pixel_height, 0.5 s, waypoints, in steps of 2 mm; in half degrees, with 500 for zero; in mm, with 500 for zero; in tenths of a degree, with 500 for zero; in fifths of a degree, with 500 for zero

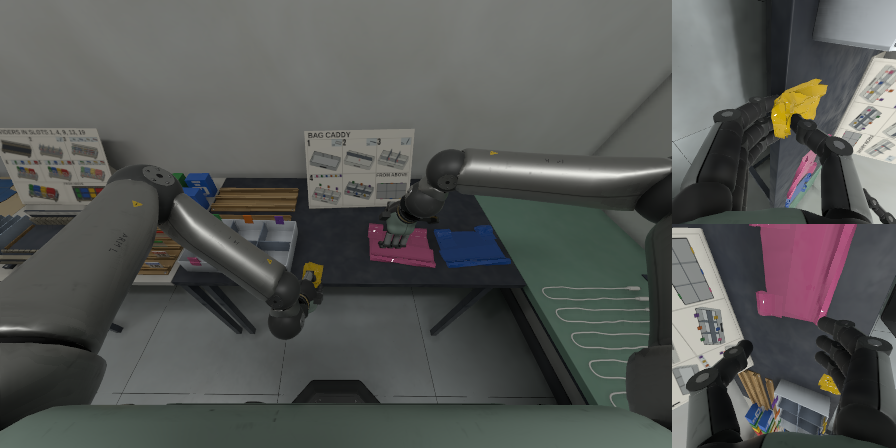R 159 528 442, -10 90 42, 0 42 -91, 74, tips 0 -47 145, 23 46 147, 0 46 147, -23 45 147. L -74 661 322, 14 71 70, 0 -70 71, 4, tips 0 14 146, 23 -11 146, 0 -8 146, -23 -10 147. Base. Head 0 49. Camera 1431, 0 75 66, 100 0 0

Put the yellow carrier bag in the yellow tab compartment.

R387227451500500500501t500500500i500500500m500500500r500500500 L312282388497500500496t500495499i500499500m500504498r500499500 B500500500
